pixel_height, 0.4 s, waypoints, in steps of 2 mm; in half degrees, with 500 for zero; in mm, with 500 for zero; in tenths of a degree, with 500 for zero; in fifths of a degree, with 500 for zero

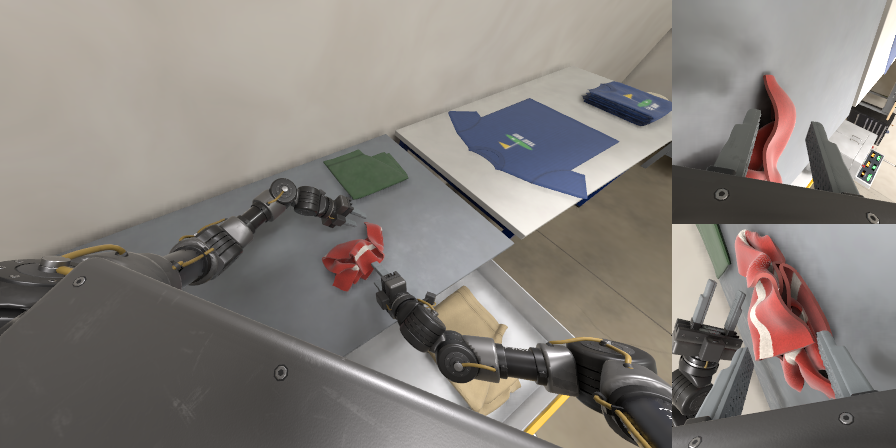R 121 658 289, -32 49 81, 18 87 -45, 58. L 76 667 498, 78 61 13, 60 -79 11, 42. Base. Head 20 54. Camera 1531, 0 81 58, 100 0 0

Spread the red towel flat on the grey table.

R371270423502499500500 L362222418500500500503 B500500500 E499500
